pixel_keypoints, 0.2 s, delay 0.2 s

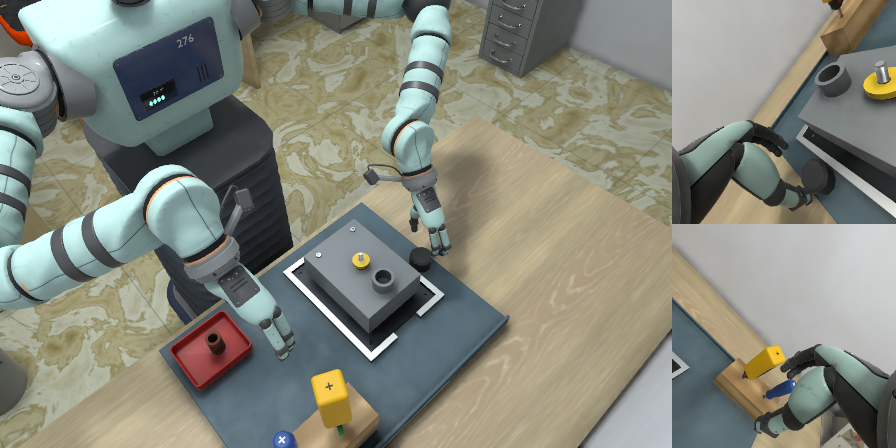R -89 134 647, 8 61 79, 66 56 -50, 62, tips 12 2 105, 18 77 106, 3 77 105. L 170 30 953, 5 61 79, -49 -68 55, 55, tips 13 -5 105, 18 -73 105, 3 -73 106. Base. Camera 877, -5 -61 -79

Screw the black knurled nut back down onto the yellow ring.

R411581500414623498449683502t500499500i500500499m500501499 L593465508574504508599548505t500500500i500500500m500500500 B500500500
